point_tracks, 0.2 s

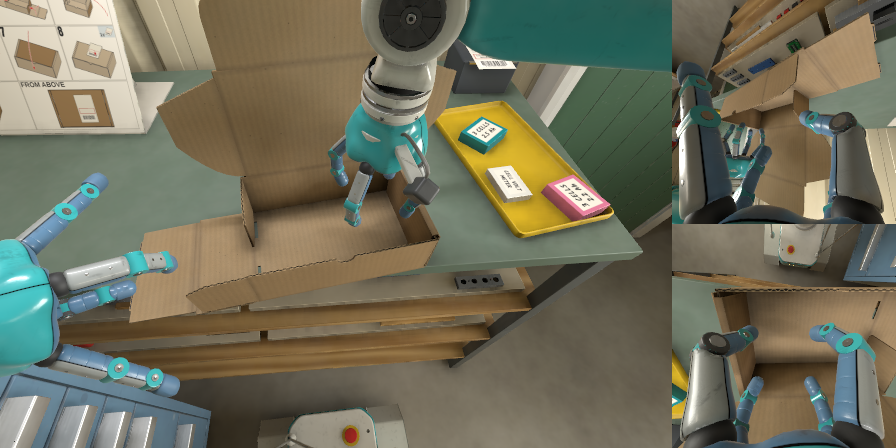R 47 -39 389, -4 56 83, -85 -46 27, 75, tips 0 -45 123, 44 0 123, 0 44 123, -44 0 123. L -171 48 273, 41 -6 91, -82 41 40, 47, tips 0 31 123, 94 0 111, 0 -29 122, -94 0 111. Base. Head -6 54. Camera 394, 0 -59 -81
0: (390.1, 110.7, 0.289)
1: (406.8, 209.4, 0.376)
2: (340.3, 176.5, 0.402)
3: (0.000, -0.045, 0.123)
4: (0.044, 0.000, 0.123)
5: (0.000, 0.044, 0.123)
6: (-0.044, 0.000, 0.123)
10: (-79.7, 327.4, 0.164)
11: (120.8, 289.3, 0.286)
12: (164.4, 263.1, 0.260)
13: (0.000, 0.031, 0.123)
14: (0.094, 0.000, 0.111)
15: (0.000, -0.029, 0.122)
16: (-0.094, 0.000, 0.111)
base: (0.000, 0.000, 0.000)
head: (-0.105, 0.938)

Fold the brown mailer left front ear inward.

0: (381.0, 111.1, 0.293)
1: (400.4, 210.8, 0.377)
2: (333.7, 178.2, 0.404)
4: (0.045, 0.000, 0.123)
5: (0.000, 0.045, 0.123)
6: (-0.045, 0.000, 0.123)
10: (-55.0, 364.4, 0.168)
11: (136.8, 313.5, 0.291)
12: (179.4, 284.0, 0.260)
13: (0.000, 0.032, 0.123)
14: (0.097, 0.000, 0.108)
15: (0.000, -0.033, 0.123)
16: (-0.097, 0.000, 0.109)
head: (-0.105, 0.937)
